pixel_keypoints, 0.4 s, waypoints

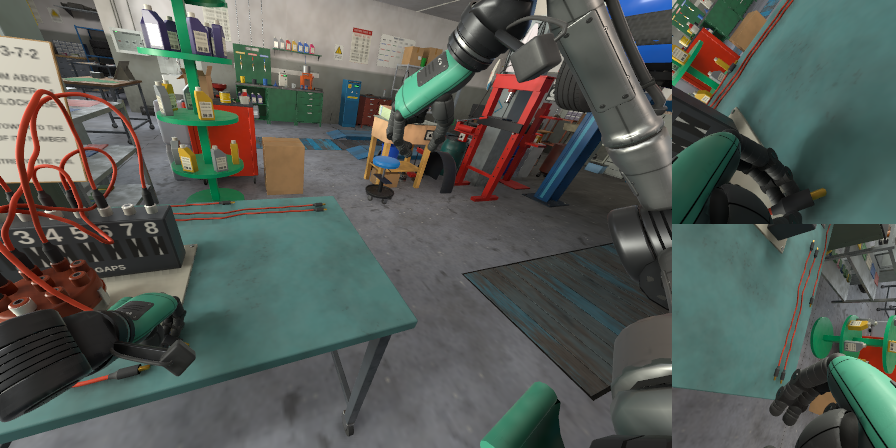R 146 -136 396, 30 45 84, -95 3 32, 24, tips 15 27 125, 24 66 125, 7 66 125, -10 41 66, -21 39 59. L -293 200 393, -25 76 60, 3 62 -78, 9, tips 15 -37 123, 23 -61 125, 6 -60 124, -10 -40 58, -21 -41 52. Base. Head -30 22. Camera 1233, 11 -83 -54

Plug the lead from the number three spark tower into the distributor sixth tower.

R583280500594379502570384498t500500500i500499500r500500500l500500500 L310599464324669480330651463t503481492i499511496m500506497r499497498l500500499 E501500
